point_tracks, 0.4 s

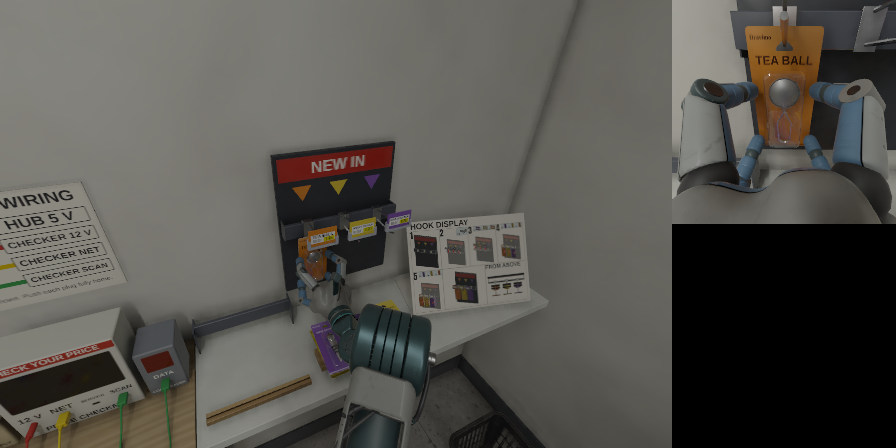R -57 126 805, -40 -53 75, 62 44 65, 93, tips 0 -56 157, 56 0 157, 0 56 157, -55 0 157. Base. Camera 729, 0 -87 -50
0: (331.4, 300.6, 0.715)
1: (299.9, 261.6, 0.768)
2: (327.5, 275.5, 0.841)
3: (0.000, -0.056, 0.157)
4: (0.056, 0.000, 0.157)
5: (0.000, 0.056, 0.157)
6: (-0.055, 0.000, 0.157)
base: (0.000, 0.000, 0.000)

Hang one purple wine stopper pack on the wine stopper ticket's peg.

0: (332.6, 303.2, 0.706)
1: (301.1, 264.0, 0.763)
2: (328.8, 278.1, 0.833)
3: (0.000, -0.054, 0.157)
4: (0.054, 0.000, 0.157)
5: (0.000, 0.054, 0.157)
6: (-0.054, 0.000, 0.157)
